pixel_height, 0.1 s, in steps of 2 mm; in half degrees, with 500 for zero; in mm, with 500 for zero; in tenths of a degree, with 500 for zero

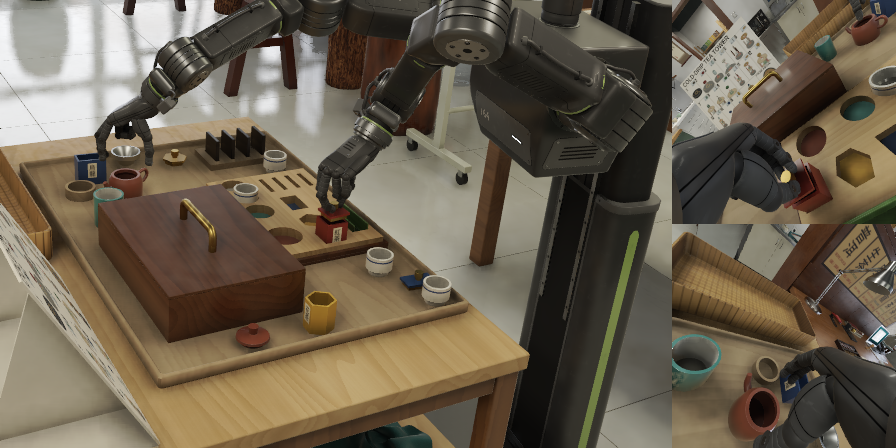R -299 727 1597, 0 100 0, -99 0 15, 67, tips 13 0 104, 20 79 106, 5 79 105, -8 34 55, -18 33 50. L 60 724 1472, -1 100 -1, 80 2 61, 7, tips 13 -29 104, 20 -48 105, 5 -49 105, -8 -36 48, -18 -35 44. Base. Camera 1614, 4 46 89, 100 -9 0

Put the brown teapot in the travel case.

R125155444500500500499t500500500i500500500m500500500r500500500l500500500 L333204444499502501493t500495498i500502500m501503499r500500500l500500500
